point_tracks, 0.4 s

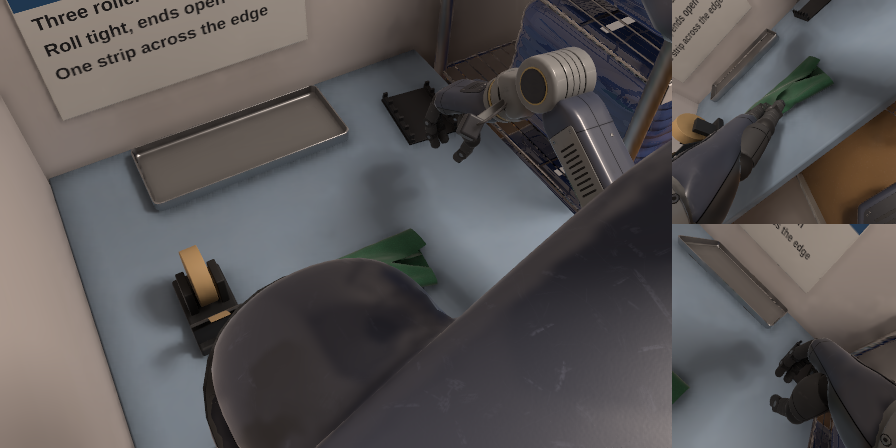R 167 -115 984, -2 57 82, -62 -65 44, 24, tips 15 27 124, 24 66 125, 6 66 125, -10 40 66, -22 39 59. L 50 171 871, 3 62 78, 37 72 -59, 30, tips 55 -104 75, 27 -143 96, 4 -154 101, -18 -144 98, -40 -123 85. Base. Camera 1643, -3 -62 -78
0: (462.9, 84.8, 0.886)
1: (458.7, 154.1, 0.974)
2: (438.3, 136.2, 0.994)
3: (0.015, 0.027, 0.124)
4: (0.024, 0.066, 0.125)
5: (0.006, 0.066, 0.125)
6: (-0.010, 0.040, 0.066)
7: (-0.022, 0.039, 0.059)
10: (375.1, 305.9, 0.777)
11: (381.7, 370.5, 0.856)
12: (366.0, 338.4, 0.886)
13: (0.055, -0.104, 0.075)
14: (0.027, -0.143, 0.096)
15: (0.004, -0.154, 0.101)
16: (-0.018, -0.144, 0.098)
17: (-0.040, -0.123, 0.085)
base: (0.000, 0.000, 0.000)

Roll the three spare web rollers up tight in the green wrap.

0: (462.7, 84.7, 0.886)
1: (458.6, 154.1, 0.975)
2: (438.1, 136.2, 0.994)
6: (-0.010, 0.040, 0.065)
7: (-0.021, 0.039, 0.059)
10: (361.8, 278.5, 0.808)
11: (369.3, 343.3, 0.887)
12: (354.7, 313.4, 0.916)
13: (0.056, -0.104, 0.075)
14: (0.027, -0.144, 0.096)
15: (0.005, -0.154, 0.102)
16: (-0.017, -0.145, 0.098)
